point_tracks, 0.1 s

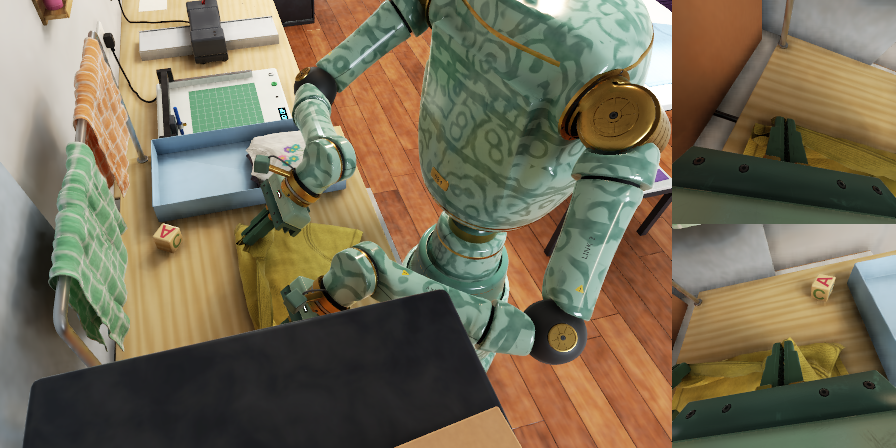R -158 22 905, -70 62 35, -33 -72 61, 4. L -108 203 809, -70 64 33, -38 -71 59, 3. Base. Camera 795, 1 -64 -76
0: (293.2, 193.2, 0.862)
1: (250.7, 239.7, 0.897)
2: (247.8, 230.2, 0.912)
10: (319.7, 303.9, 0.770)
11: (267.5, 340.7, 0.816)
12: (271.6, 352.6, 0.803)
base: (0.000, 0.000, 0.000)

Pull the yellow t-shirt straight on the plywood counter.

0: (287.8, 192.7, 0.858)
1: (243.6, 238.2, 0.892)
2: (241.3, 230.1, 0.904)
10: (320.0, 304.3, 0.771)
11: (267.4, 341.4, 0.815)
12: (271.1, 352.2, 0.803)
